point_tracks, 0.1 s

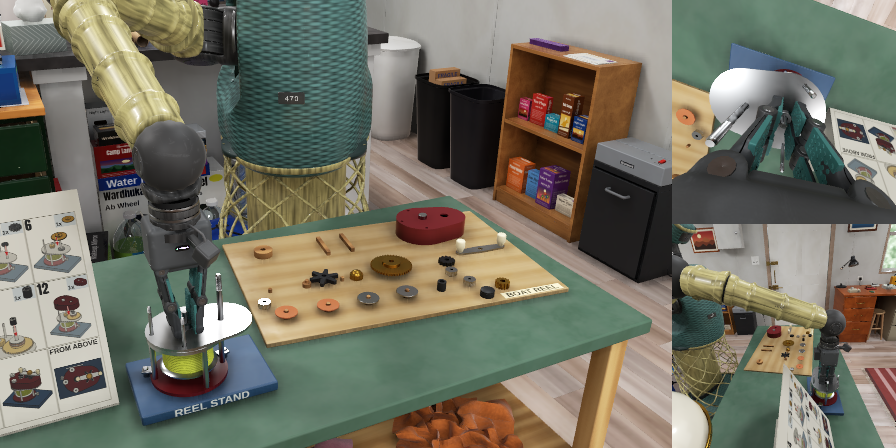R -207 125 942, -2 90 43, -91 17 -39, 16. Camera 631, 2 -91 -42
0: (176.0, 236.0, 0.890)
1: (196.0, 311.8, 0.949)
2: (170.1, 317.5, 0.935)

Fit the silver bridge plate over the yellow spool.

0: (176.0, 236.3, 0.890)
1: (200.9, 310.9, 0.951)
2: (165.1, 318.8, 0.932)
